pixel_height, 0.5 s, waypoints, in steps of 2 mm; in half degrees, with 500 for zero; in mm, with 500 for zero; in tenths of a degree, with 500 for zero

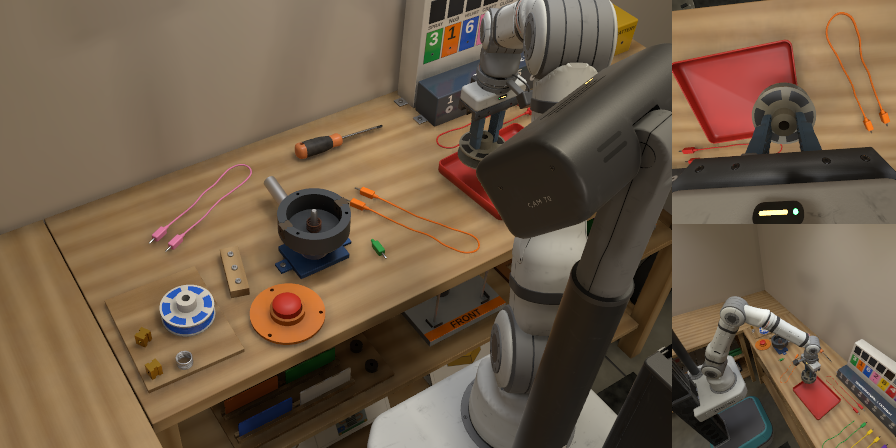R 293 946 1171, 0 100 0, -85 0 -53, 30. Base. Camera 1920, 2 71 71, 100 -2 0

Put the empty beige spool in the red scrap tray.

R526135467501500499470 B500500500
